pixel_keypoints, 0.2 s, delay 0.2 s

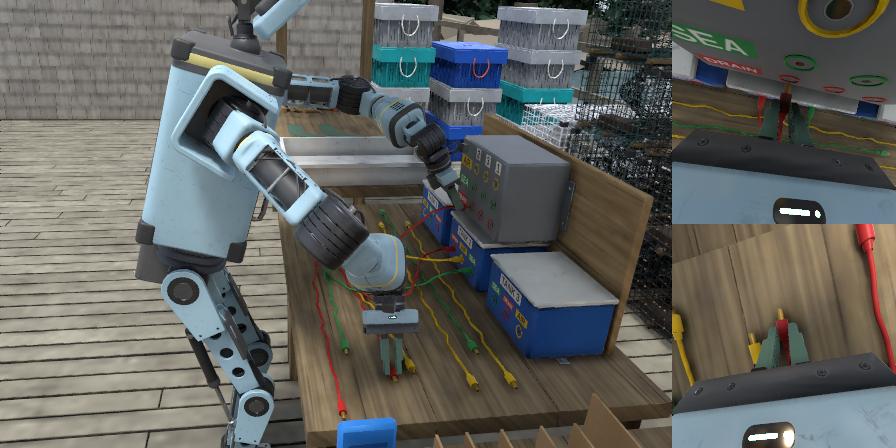R 118 302 1169, 3 99 -13, -99 1 -12, 14. L 338 -56 1555, 46 79 40, 14 38 -91, 14. Base. Camera 738, 3 -92 -38

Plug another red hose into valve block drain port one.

R552628500559715499550715501 L607415501625470505622466497 B500500500
